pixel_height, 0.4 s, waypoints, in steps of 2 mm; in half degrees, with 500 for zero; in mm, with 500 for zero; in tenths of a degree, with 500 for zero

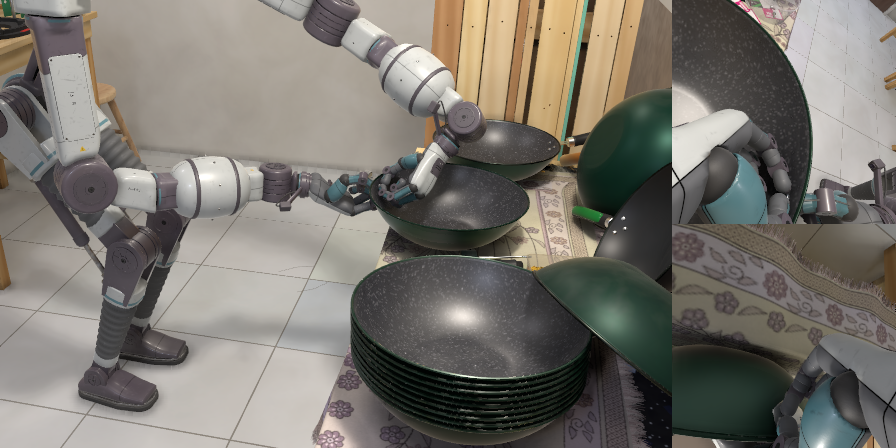R 112 709 1576, 84 -50 -20, 54 79 29, 0, tips 24 47 133, 27 69 135, 9 56 79. L 119 712 1568, -83 45 33, 0 -59 81, 0, tips 21 -46 134, 31 -67 136, 9 -56 95. Base. Camera 1347, 1 46 89, 100 -2 0

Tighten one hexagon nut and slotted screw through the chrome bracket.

R377184319500500500500t501507497i501493496m500500500 L379187317t493498499i506501499m500500500 B500500500
